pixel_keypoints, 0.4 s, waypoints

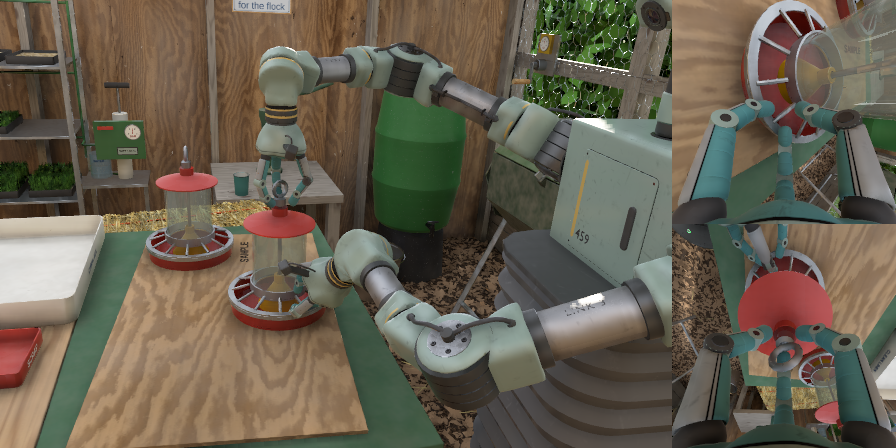R -109 -52 1089, -4 92 38, -97 -12 19, 32, tips 0 -24 146, 21 12 146, -21 12 147. L -64 149 1091, -46 41 78, -38 -89 25, 29, tips 0 23 147, 20 -10 147, -20 -10 146. Base. Camera 616, 5 -93 -37

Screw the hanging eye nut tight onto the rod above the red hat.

R445370500458461501430457500t500500500i500500500m500500500 L494587503461597504472636502t500500500i500491501m499491502 B500500500
